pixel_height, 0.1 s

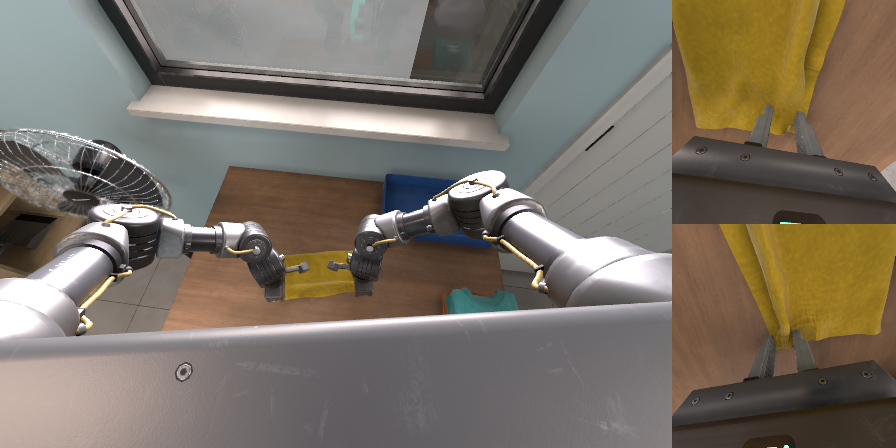R 74 841 241, 0 100 0, -5 0 100, 25. L -170 841 226, 0 100 -1, 6 -1 -100, 30. Base. Camera 855, 0 88 48, 100 0 0

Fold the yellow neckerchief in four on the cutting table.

R359285013500500500502 L281290013500500500503
